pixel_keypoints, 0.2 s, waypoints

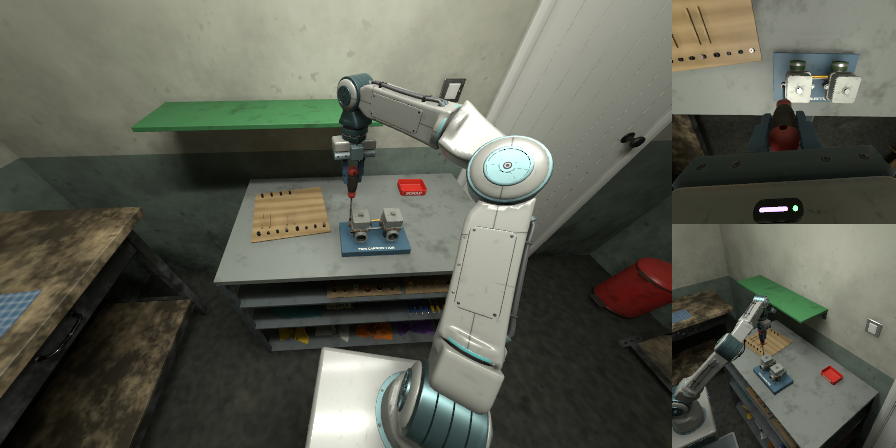R 48 -136 664, 1 73 68, 99 -12 11, 31. Camera 671, 0 -69 -72

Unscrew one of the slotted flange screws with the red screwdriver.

R516370498509433492521427505
